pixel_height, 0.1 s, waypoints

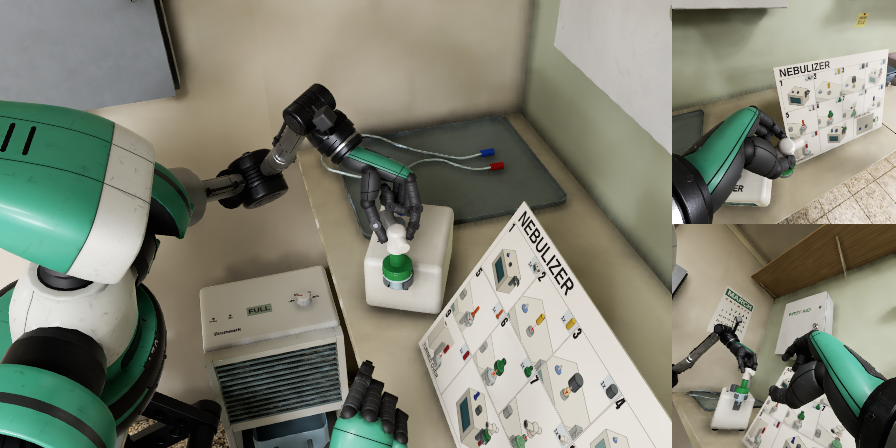R -16 644 480, 13 26 96, 32 -92 21, 29, tips 15 17 124, 15 77 125, 6 44 74, -10 40 66, -21 39 60. L 44 655 767, 7 80 -60, -100 2 -9, 12, tips 14 -29 124, 15 -66 125, 6 -45 63, -10 -43 55, -22 -42 51. Base. Camera 867, -4 64 77, 100 7 0

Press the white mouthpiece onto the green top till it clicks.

R359390222500501500499t500501500i500500500m500500501r500501500l500500500 L395232212500500500488t502481494i503519493m500500500r500500500l501501501 B501500500
